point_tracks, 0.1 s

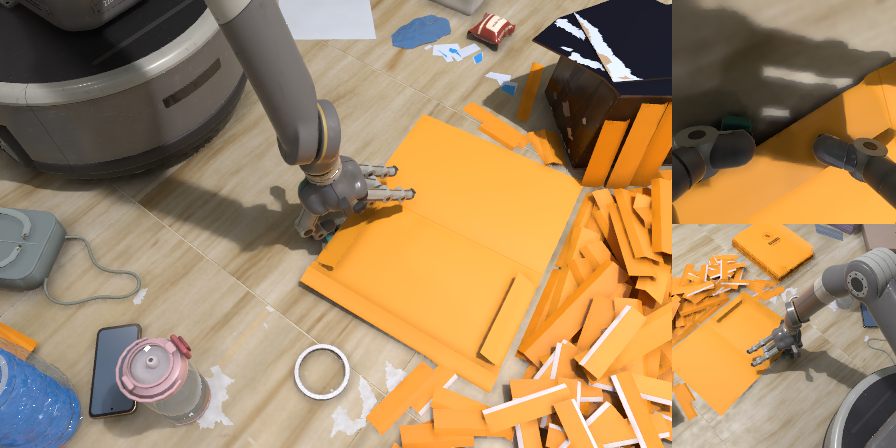R 17 -10 966, 21 43 88, 85 -52 5, 39, tips 0 -32 157, 30 124 158, 0 31 160, -30 123 158. Camera 835, -1 -53 -85
0: (330.3, 186.3, 0.860)
1: (330.4, 225.9, 0.964)
2: (357.5, 209.5, 0.967)
3: (0.000, -0.032, 0.157)
4: (0.030, 0.124, 0.158)
5: (0.000, 0.031, 0.160)
6: (-0.030, 0.123, 0.158)

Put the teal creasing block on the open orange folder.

0: (328.5, 178.2, 0.872)
1: (328.8, 218.1, 0.976)
2: (355.7, 201.7, 0.979)
3: (0.000, -0.033, 0.158)
4: (0.030, 0.125, 0.157)
6: (-0.030, 0.125, 0.157)
